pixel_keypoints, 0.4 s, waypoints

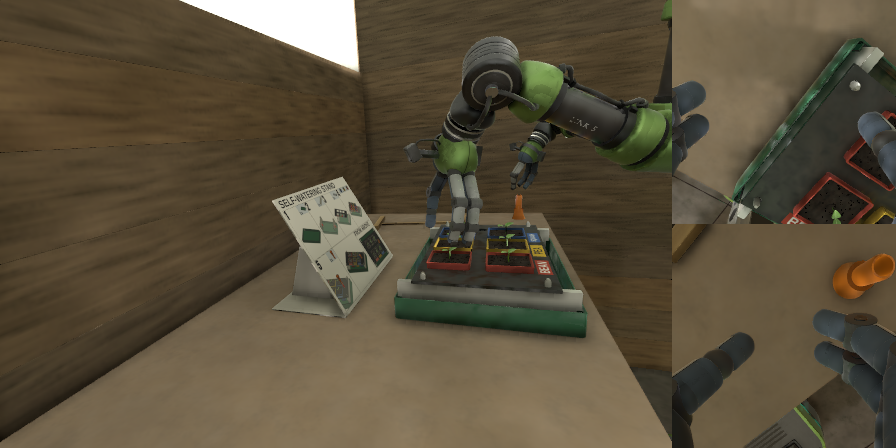R 644 -139 1304, -11 86 49, 84 -19 51, 38, tips 0 -28 145, 12 27 147, -12 27 147. L 178 4 607, -8 98 20, -14 -21 97, 97, tips 0 58 146, 12 -57 146, -12 -57 147. Base. Camera 356, -9 -97 -22

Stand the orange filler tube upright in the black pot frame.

R694395553677440562686438553t500500500i500500500m500500500 L617391500t500500500i500500501m500499500 B500500500
